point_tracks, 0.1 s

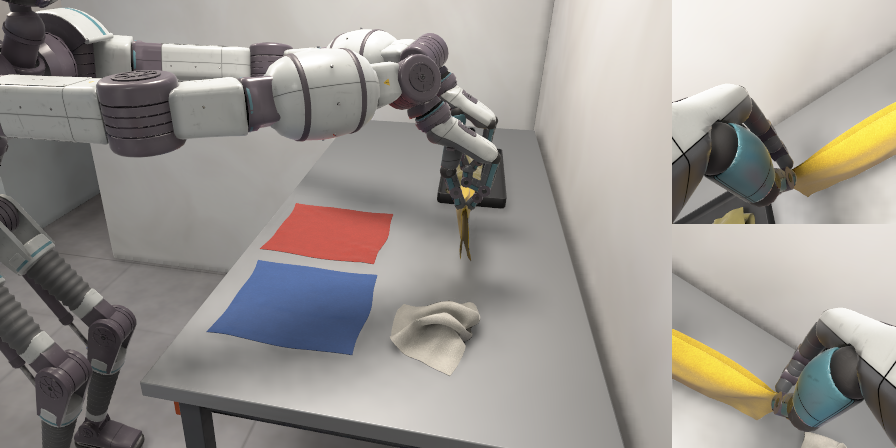R 248 -44 1043, 1 90 44, 97 10 -21, 0, tips 22 47 152, 25 67 153, 9 55 79. L 299 -138 1232, 1 90 44, -97 -10 23, 0, tips 22 -48 152, 26 -67 153, 9 -56 79. Base. Camera 1435, 0 -90 -44
0: (472.0, 139.1, 0.990)
1: (460.2, 199.6, 1.045)
2: (471.0, 200.5, 1.041)
3: (0.022, 0.047, 0.152)
4: (0.025, 0.067, 0.153)
5: (0.009, 0.055, 0.079)
10: (473.6, 108.4, 1.180)
11: (463.9, 161.2, 1.234)
12: (473.1, 161.8, 1.230)
13: (0.022, -0.048, 0.152)
14: (0.026, -0.067, 0.153)
15: (0.009, -0.056, 0.079)
base: (0.000, 0.000, 0.000)

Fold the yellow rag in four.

0: (468.2, 144.5, 0.994)
1: (457.7, 204.5, 1.050)
2: (468.4, 205.3, 1.045)
3: (0.024, 0.066, 0.145)
4: (0.028, 0.050, 0.146)
10: (469.9, 112.9, 1.186)
11: (461.9, 165.4, 1.240)
12: (471.0, 165.8, 1.235)
13: (0.024, -0.067, 0.145)
14: (0.028, -0.050, 0.146)
